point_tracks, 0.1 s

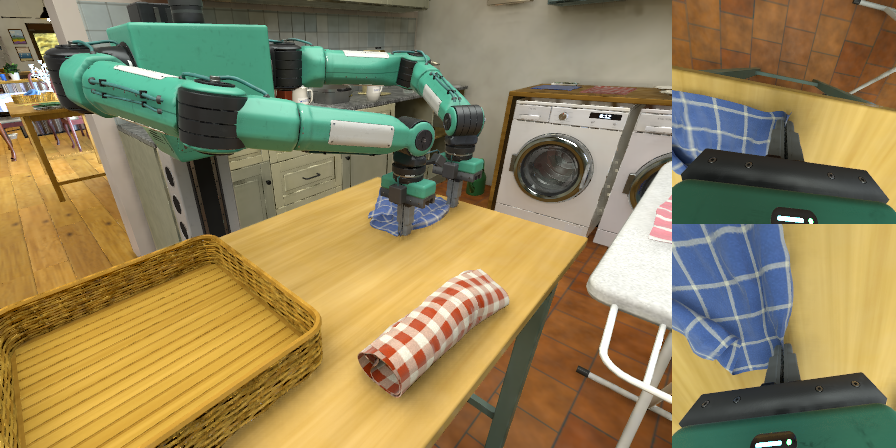R 156 11 769, 3 89 45, 70 30 -65, 2. L 308 -59 893, 3 89 46, 69 31 -65, 2. Base. Camera 380, -3 -89 -46
0: (407.0, 177.5, 0.715)
1: (399.7, 226.2, 0.776)
2: (407.6, 229.2, 0.762)
10: (457.5, 156.4, 0.838)
11: (455.2, 202.0, 0.886)
12: (447.7, 199.8, 0.900)
base: (0.000, 0.000, 0.000)

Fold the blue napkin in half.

0: (406.5, 178.8, 0.717)
1: (399.8, 227.6, 0.777)
2: (407.1, 230.3, 0.764)
10: (457.3, 157.7, 0.840)
11: (454.8, 203.0, 0.888)
12: (447.6, 200.9, 0.902)
